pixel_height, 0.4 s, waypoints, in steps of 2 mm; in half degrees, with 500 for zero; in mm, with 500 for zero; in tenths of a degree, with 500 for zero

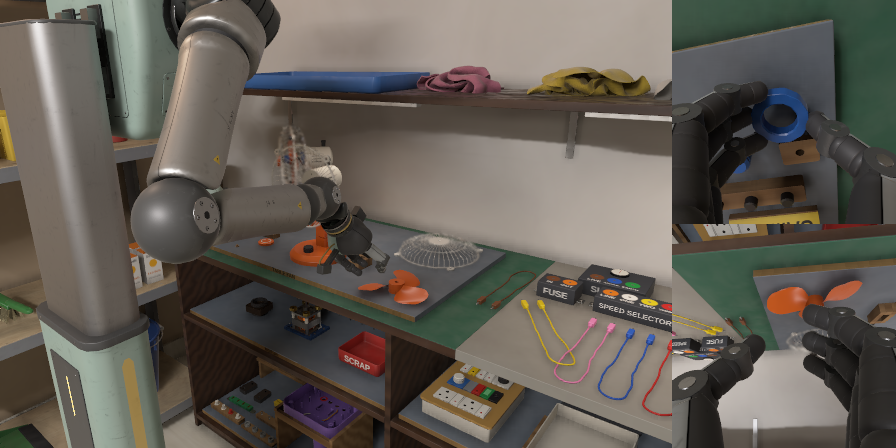R 64 424 1007, 42 76 49, -76 0 65, 29, tips 0 -24 145, 23 23 147, 0 22 147, -23 23 147. L -410 544 1625, 0 100 0, -57 0 82, 39, tips 0 26 144, 23 -21 145, 0 -31 147, -23 -20 145. Base. Camera 1369, -1 31 95, 100 2 0

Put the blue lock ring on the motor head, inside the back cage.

R370263472500500500501t500500500i500500500m500500500r500500499 L217221427512465487485t500477491i500509497m500523494r500507498 B500500500
